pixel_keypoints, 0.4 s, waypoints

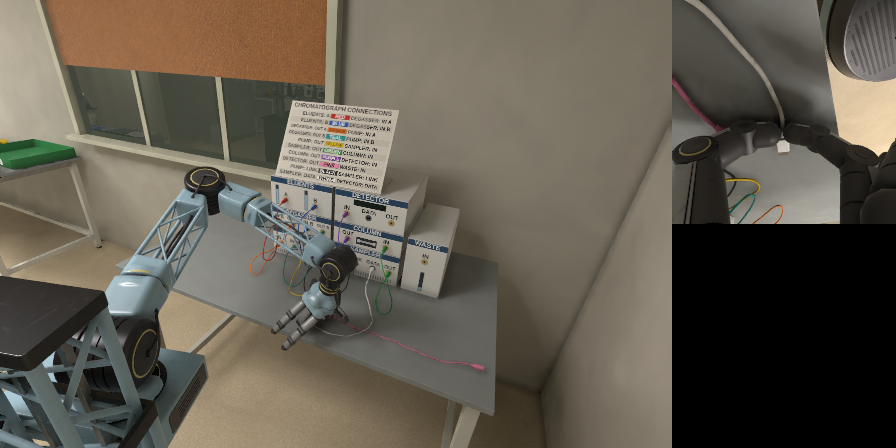R -75 322 1067, -30 76 57, -74 19 -64, 2, tips 0 -16 157, 30 125 157, 0 9 160, -30 124 157. Base. Camera 774, 4 -89 -45

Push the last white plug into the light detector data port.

R486614501477648498474650503t500506498i500497503m500489495r500497502 B500500500
